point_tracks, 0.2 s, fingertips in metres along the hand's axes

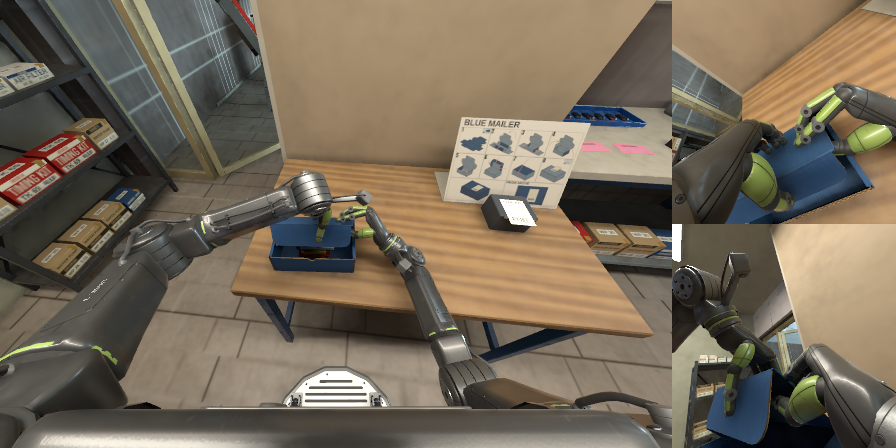R 12 -11 621, -98 -6 19, 2 -98 -18, 2, tips 15 28 123, 20 46 124, 4 46 123, -12 45 121, -27 46 108. L -33 8 623, 0 71 71, 4 71 -70, 69, tips 1 -6 123, 22 -87 125, 5 -92 126, -13 -88 121, -28 -95 107. Base. Head 0 50. Camera 624, 0 -64 -77
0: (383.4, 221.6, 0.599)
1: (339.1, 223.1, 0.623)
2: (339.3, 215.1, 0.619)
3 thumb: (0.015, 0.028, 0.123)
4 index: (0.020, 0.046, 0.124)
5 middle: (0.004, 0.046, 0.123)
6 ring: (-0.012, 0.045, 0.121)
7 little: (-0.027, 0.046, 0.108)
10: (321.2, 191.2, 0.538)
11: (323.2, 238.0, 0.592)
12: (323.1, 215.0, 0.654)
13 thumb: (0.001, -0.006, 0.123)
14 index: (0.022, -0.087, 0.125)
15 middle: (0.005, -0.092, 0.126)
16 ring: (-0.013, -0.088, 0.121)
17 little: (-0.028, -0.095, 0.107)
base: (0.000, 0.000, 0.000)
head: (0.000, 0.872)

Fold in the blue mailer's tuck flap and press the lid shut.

0: (383.2, 223.2, 0.600)
1: (339.1, 224.4, 0.624)
2: (339.2, 217.3, 0.621)
3 thumb: (0.014, 0.035, 0.121)
4 index: (0.020, 0.043, 0.123)
5 middle: (0.004, 0.044, 0.121)
7 little: (-0.027, 0.045, 0.108)
10: (321.4, 191.3, 0.541)
11: (323.5, 236.0, 0.599)
12: (323.3, 217.2, 0.651)
13 thumb: (0.013, -0.033, 0.120)
14 index: (0.021, -0.079, 0.125)
15 middle: (0.004, -0.076, 0.124)
17 little: (-0.028, -0.096, 0.107)
